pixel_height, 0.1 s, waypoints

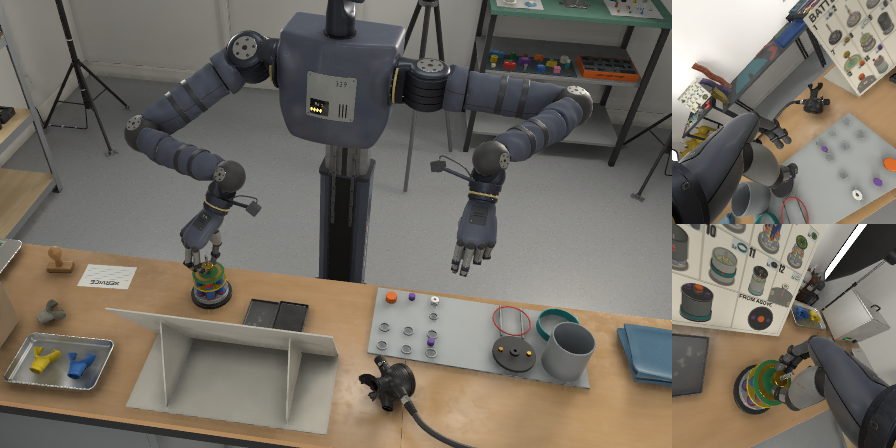R -274 1008 991, 0 100 -1, -67 0 -74, 20, tips 14 28 124, 24 63 125, 7 63 125, -10 41 57, -22 41 52. L 290 879 890, 0 100 0, 27 0 96, 31, tips 15 -24 125, 24 -70 126, 6 -70 125, -10 -40 66, -21 -39 59. Base. Camera 1112, 2 66 75, 100 -3 0

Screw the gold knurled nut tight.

R206263104500500501509t501496499i500506500m500506500r500500502l500500501 L460260234500500500499m500500500r500499500l500500500 B500500500
